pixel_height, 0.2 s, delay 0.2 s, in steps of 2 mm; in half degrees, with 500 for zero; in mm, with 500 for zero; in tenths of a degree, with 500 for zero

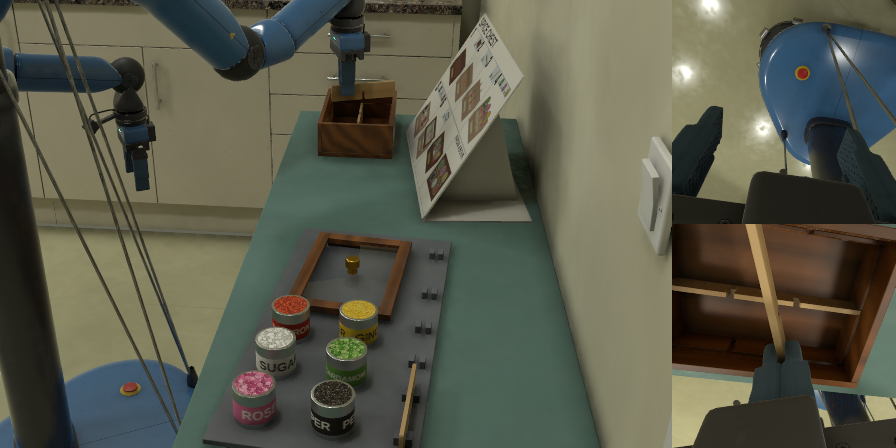R 25 575 1714, 1 100 0, 23 0 -97, 4. L -426 769 1703, 0 100 0, 40 0 -92, 94. Base. Camera 1542, 0 46 89, 100 -1 0

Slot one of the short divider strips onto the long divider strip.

R343084479500508501496 L136175387 B500500500
